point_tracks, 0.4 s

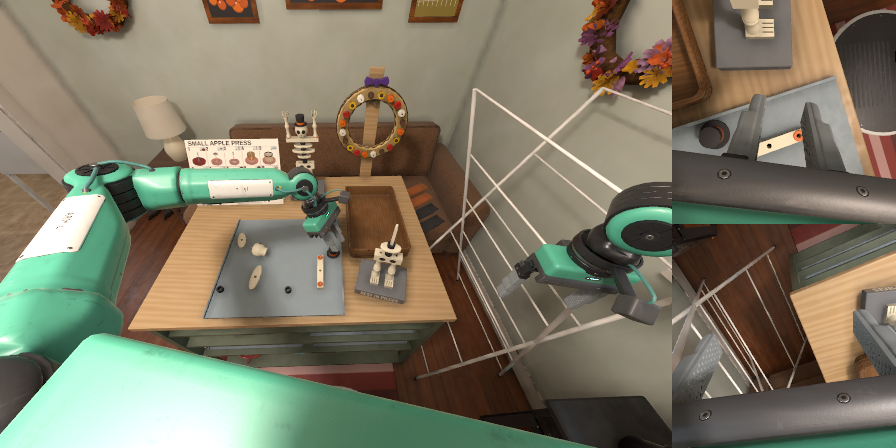R 380 135 422, 0 68 73, -98 -14 13, 110. L 4 55 659, 42 75 51, -43 66 -61, 30. Base. Head 11 47. Camera 746, 0 -68 -73
0: (590.2, 258.9, 0.334)
1: (575.5, 301.1, 0.414)
2: (499.8, 288.8, 0.430)
10: (317.3, 210.1, 0.597)
11: (332.4, 248.1, 0.643)
12: (339.8, 235.8, 0.674)
base: (0.000, 0.000, 0.000)
head: (0.188, 0.820)

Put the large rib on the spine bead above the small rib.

0: (590.0, 258.8, 0.334)
1: (575.4, 301.0, 0.414)
2: (499.8, 288.7, 0.430)
10: (297.4, 215.3, 0.640)
11: (307.3, 253.2, 0.679)
12: (319.2, 243.6, 0.704)
head: (0.187, 0.820)
